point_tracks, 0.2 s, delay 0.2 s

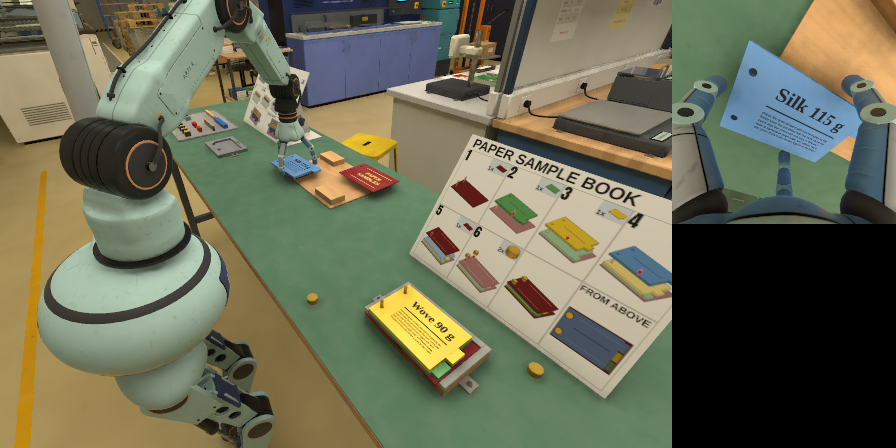R -150 -212 1155, 2 81 59, 63 45 -64, 136, tips 0 -76 146, 66 38 147, -66 38 146. Base. Camera 527, -2 -82 -58
0: (288.2, 127.9, 1.085)
1: (279.9, 154.6, 1.205)
2: (304.5, 169.5, 1.106)
3: (0.000, -0.076, 0.146)
4: (0.066, 0.038, 0.147)
5: (-0.066, 0.038, 0.146)
base: (0.000, 0.000, 0.000)

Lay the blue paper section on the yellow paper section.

0: (288.1, 127.8, 1.085)
1: (280.8, 155.1, 1.201)
2: (303.3, 168.7, 1.110)
3: (0.000, -0.069, 0.146)
4: (0.060, 0.035, 0.146)
5: (-0.059, 0.033, 0.147)
